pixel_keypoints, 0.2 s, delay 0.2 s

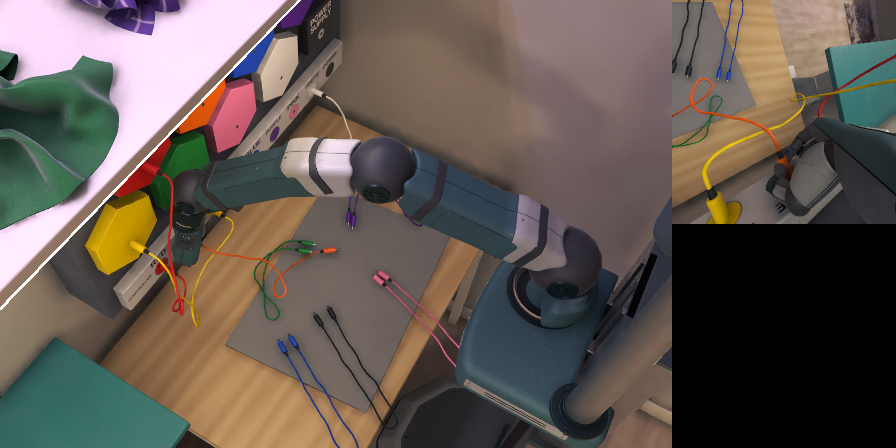R -293 31 1405, -16 -12 98, -24 97 8, 0, tips 22 36 105, 19 57 107, 7 45 63. Base. Camera 1493, 1 -55 -83

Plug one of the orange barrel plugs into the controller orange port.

R353535500357513500355528500t500505498i501495498m500500501 B500500500
